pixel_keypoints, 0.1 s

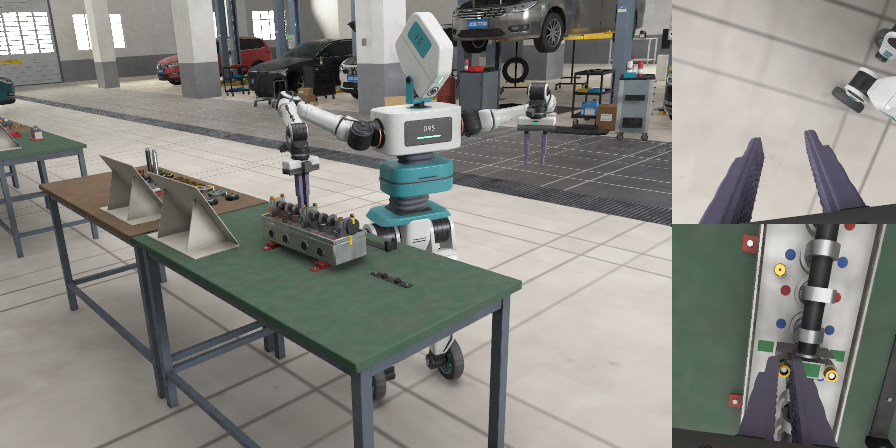R -116 -72 2131, 5 95 30, 77 -23 59, 12. L 740 -232 2220, 5 95 31, -90 -9 42, 44. Base. Camera 763, -5 -95 -30

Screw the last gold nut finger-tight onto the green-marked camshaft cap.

R465420500462471499471467502 L698358500
